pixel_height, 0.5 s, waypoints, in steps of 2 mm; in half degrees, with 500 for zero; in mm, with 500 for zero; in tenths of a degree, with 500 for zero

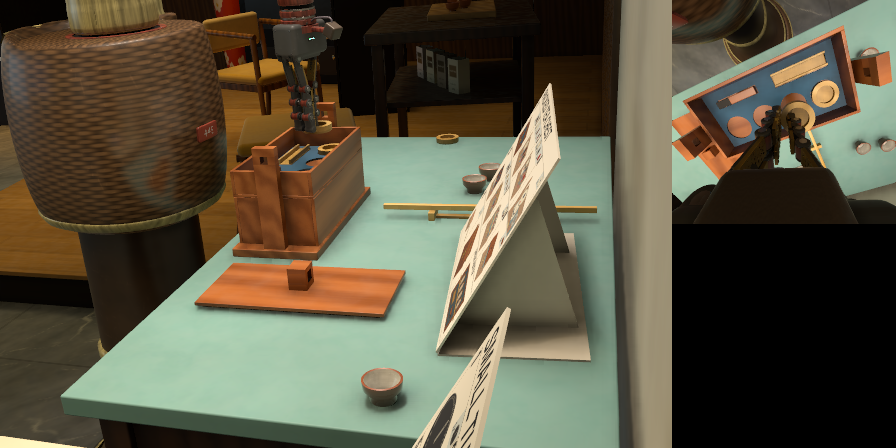R -80 333 1431, 0 100 0, 62 0 79, 9. Base. Camera 1313, -3 35 93, 100 9 0

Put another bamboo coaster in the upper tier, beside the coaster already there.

R310138472500500499498 B500500500
